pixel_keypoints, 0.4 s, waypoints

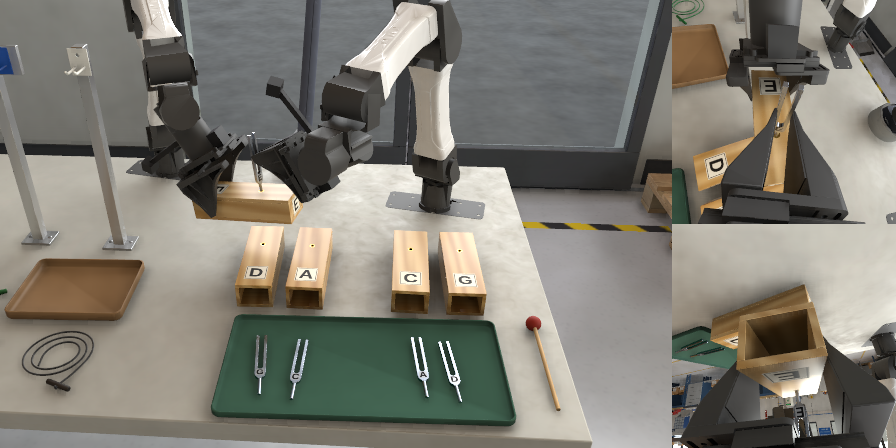R -210 -38 1172, 53 78 32, 26 -51 82, 60. L -124 -113 1092, -72 24 65, 50 -47 73, 15. Camera 1495, 0 -85 -53

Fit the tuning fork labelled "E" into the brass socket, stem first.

R340384500373481503389453497 L475361500432389504416405496
